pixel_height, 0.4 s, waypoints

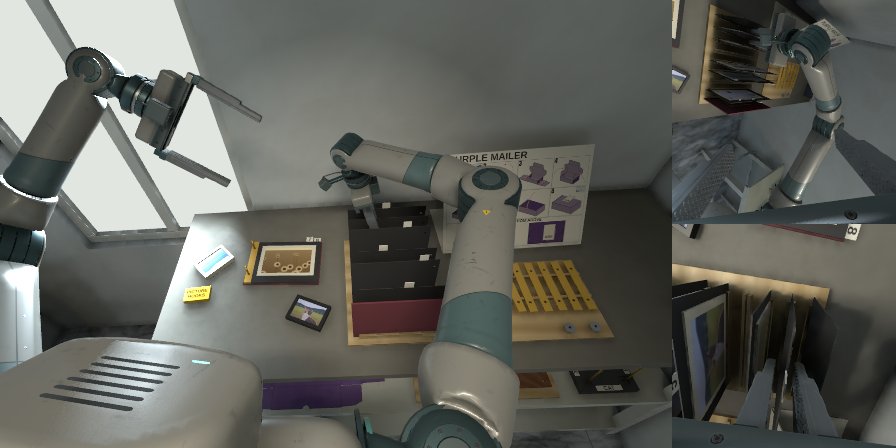R 59 765 686, 24 97 -4, -2 4 100, 23. L -208 394 557, 82 54 -15, 55 -72 42, 127. Base. Camera 907, -5 74 67, 100 6 0

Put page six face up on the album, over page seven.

R374225137500500500477 L238149513500500500500 B500500500
